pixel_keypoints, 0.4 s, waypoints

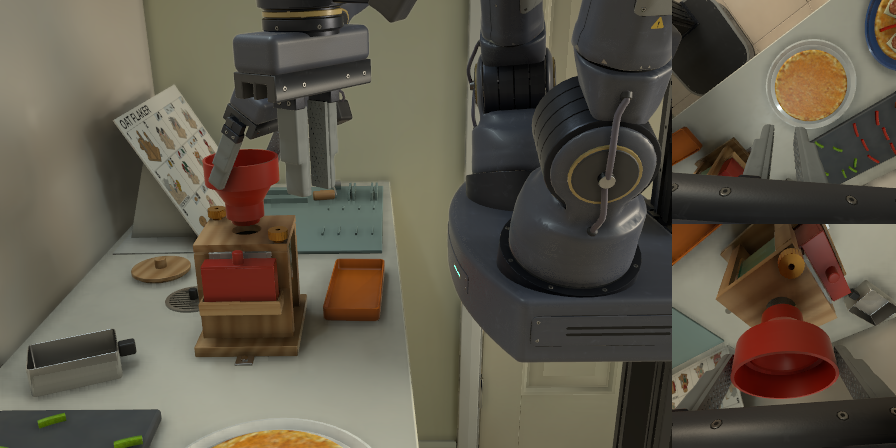R -114 -73 880, -39 74 55, -53 30 -79, 95. L -21 -40 583, 4 94 34, -67 28 -69, 19. Base. Camera 1304, -4 -94 -34

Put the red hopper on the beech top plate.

R443302502437405500382437504 L465211500457437500489422500 B500500500
